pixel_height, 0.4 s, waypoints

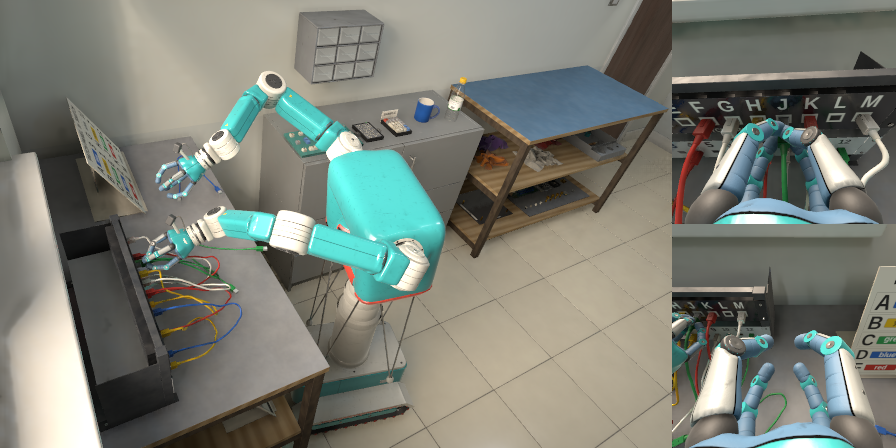R -370 920 1130, -74 53 -42, -3 60 80, 36, tips 0 -24 123, 25 0 123, 0 25 123, -25 0 123. L -365 991 905, -81 32 -48, -56 -64 52, 3, tips 0 1 122, 6 0 122, 0 -15 123, -15 0 122. Base. Camera 1164, 10 66 75, 99 -14 0

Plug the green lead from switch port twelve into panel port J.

R164186244500500500501i500500500m500500500r500500500 L143260172500500500497t500476479i465500467m504536470r534496473 B500500500
